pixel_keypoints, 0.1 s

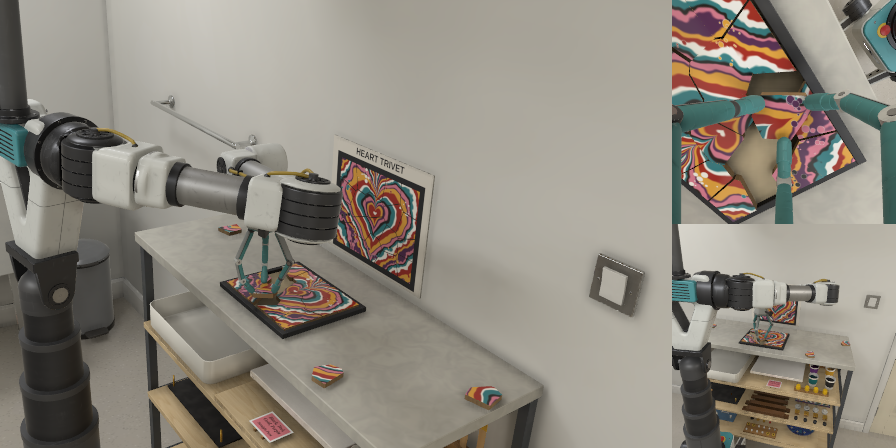R -163 138 1583, -6 92 39, -89 -23 40, 44, tips 0 -27 199, 25 14 199, -25 14 199. Base. Camera 792, 6 -92 -38

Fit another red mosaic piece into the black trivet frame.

R431524491440601494421593488t500508498i488493497m512494497 B500500500
